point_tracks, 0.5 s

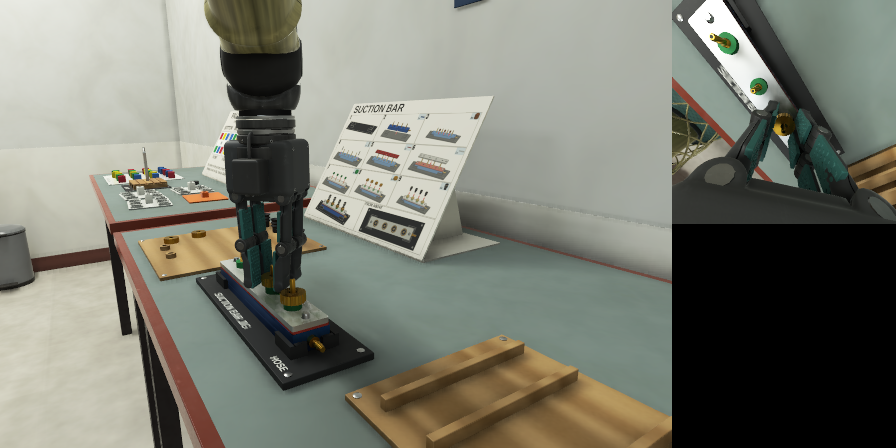R -74 51 519, 1 97 23, 94 7 -33, 24. Camera 1019, -2 -97 -24
0: (266.9, 163.7, 0.491)
1: (255.1, 265.3, 0.526)
2: (289.1, 269.0, 0.511)

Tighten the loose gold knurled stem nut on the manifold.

0: (266.2, 164.0, 0.492)
1: (266.2, 265.4, 0.526)
2: (276.1, 269.5, 0.512)
